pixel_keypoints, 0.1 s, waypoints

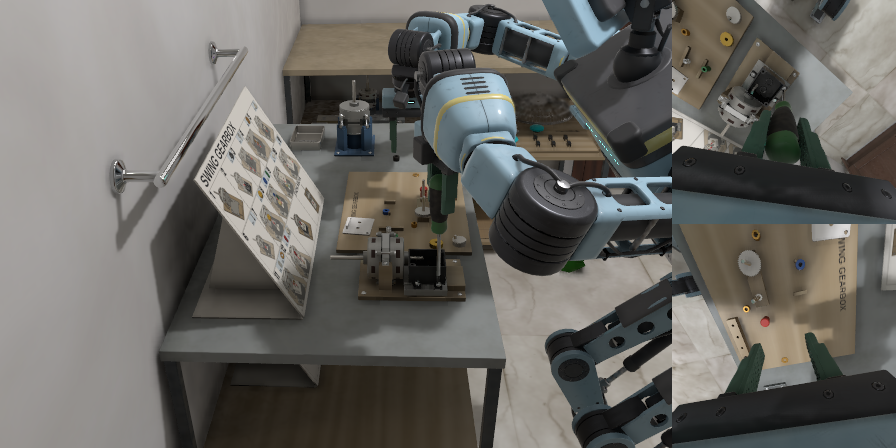R 154 -165 1436, 3 86 51, -100 -1 8, 52. L 169 -38 1088, 4 86 50, 36 46 -81, 33. Base. Camera 721, -3 -86 -51

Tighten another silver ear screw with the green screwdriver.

R572301499 L606360499608466513599460487 B500500500
